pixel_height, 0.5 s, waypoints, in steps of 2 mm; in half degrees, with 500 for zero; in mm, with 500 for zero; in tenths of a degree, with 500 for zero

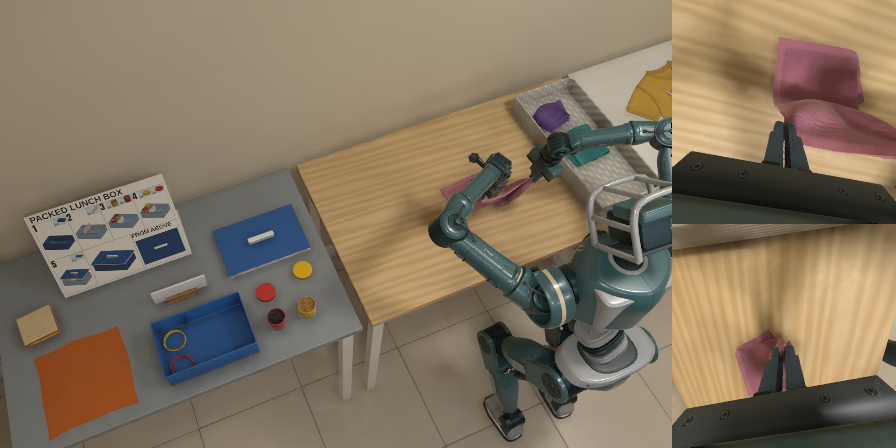R 640 1653 1210, -6 99 15, 54 16 -83, 6. L 450 1654 1132, -6 99 14, 93 0 37, 5. Base. Camera 2601, -1 85 53, 100 1 0

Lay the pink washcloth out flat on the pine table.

R541212427485500493498 L487232427485500494502 B500500500
